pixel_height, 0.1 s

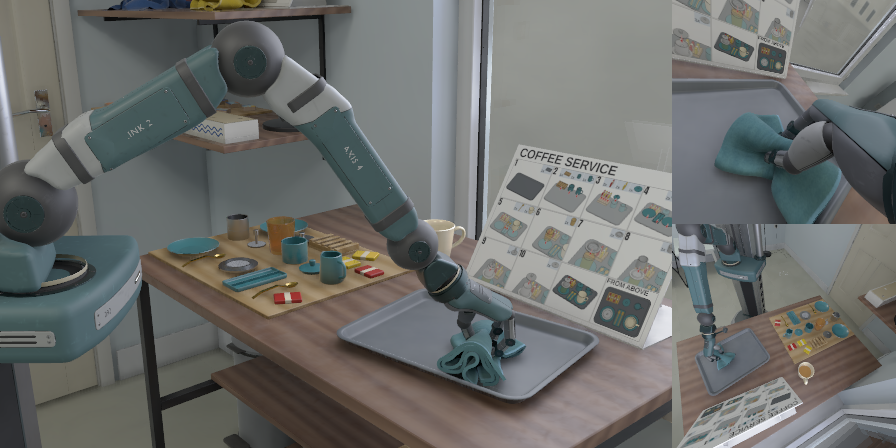R 227 557 1128, 4 97 26, 99 -1 -15, 8, tips 21 29 125, 22 52 126, 5 52 123. Base. Camera 586, -1 29 96, 100 2 0

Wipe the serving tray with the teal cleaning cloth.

R487358028499506501492t499536484i496473486m500494497 B500500500
